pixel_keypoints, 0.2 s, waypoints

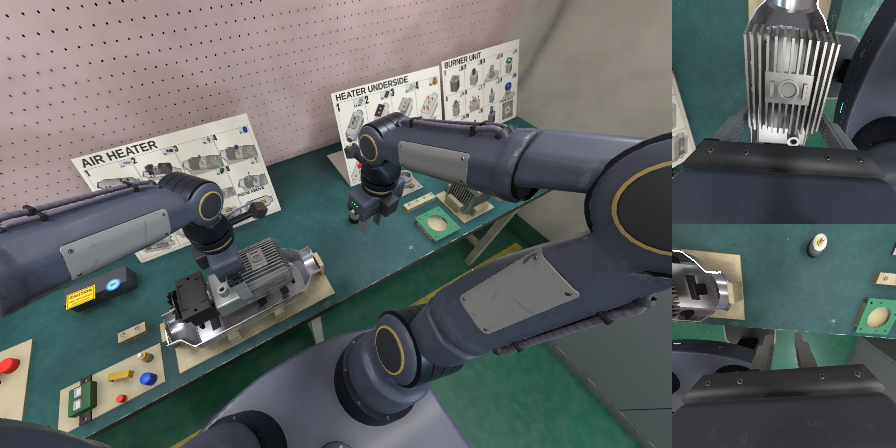R 80 -1 598, 0 60 80, 78 -50 37, 30. L -207 104 558, 2 63 78, 50 66 -55, 98. Base. Head -29 53. Camera 672, 0 -60 -80

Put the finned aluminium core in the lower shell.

R541442500526506500542490500 L386534543412610542398553529 B500499500
